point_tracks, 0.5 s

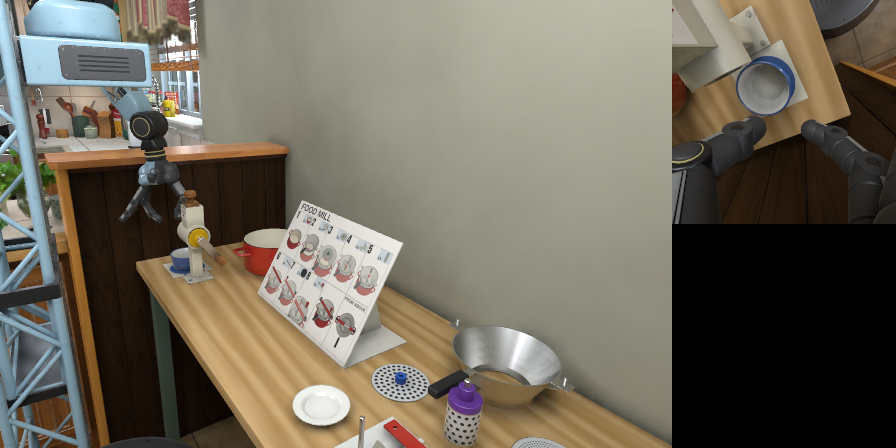R -533 -29 1387, 7 95 31, -99 10 -7, 35, tips 0 -30 175, 30 122 159, 0 28 178, -30 123 159. Camera 592, 3 -95 -30
0: (158.8, 176.5, 1.349)
1: (175.2, 212.8, 1.389)
2: (157.4, 214.5, 1.385)
3: (0.000, -0.030, 0.175)
4: (0.030, 0.122, 0.159)
5: (0.000, 0.028, 0.178)
6: (-0.030, 0.123, 0.159)

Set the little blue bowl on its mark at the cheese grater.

done
